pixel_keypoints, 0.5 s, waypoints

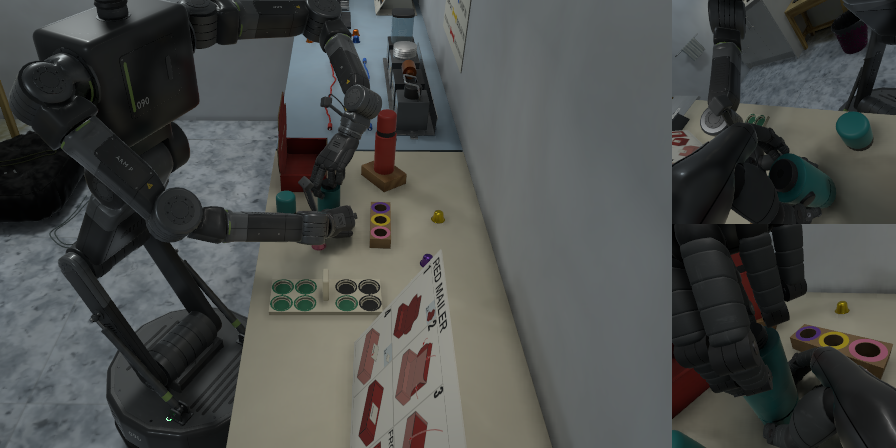R -15 -15 1576, -27 7 96, 93 -21 28, 51, tips 15 14 124, 24 80 125, 6 79 125, -10 43 56, -22 42 51. L -17 -94 1524, -1 78 62, 65 -47 60, 62, tips 15 -9 125, 24 -86 126, 6 -85 125, -10 -40 66, -22 -39 60. Base. Camera 1778, 0 -79 -61

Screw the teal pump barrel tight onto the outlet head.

R506484500483493501503487499t502536490i498480496m500482495r500500500l500500500 L492379500496431500489453499t501487499i500509499m500509499r500500499l500500500 B500500500
